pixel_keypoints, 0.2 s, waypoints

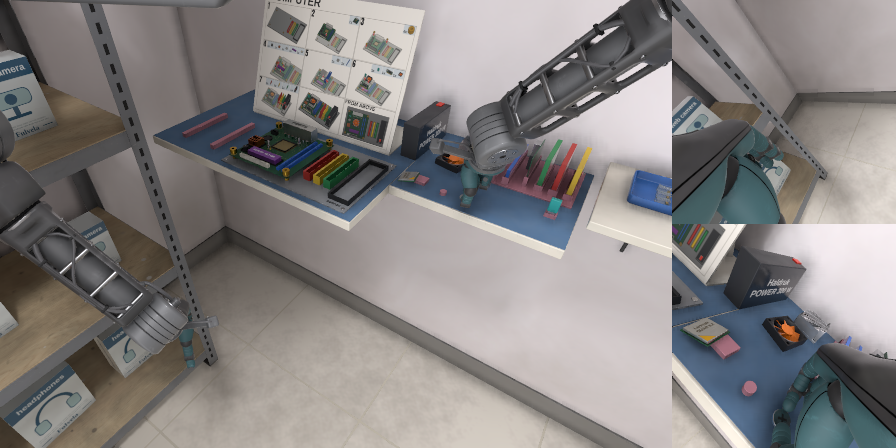R 256 -48 803, 0 77 64, 34 -60 72, 6, tips 18 31 107, 18 60 108, 7 44 68, -10 40 60. L -308 242 851, 0 77 64, 34 60 -72, 96, tips 15 12 123, 21 -106 124, 4 -106 125, -13 -107 122. Camera 1364, 0 -77 -64

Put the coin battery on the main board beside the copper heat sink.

R644371489629459493630450488t500503498i501494498m500500497r500500499 L338615500
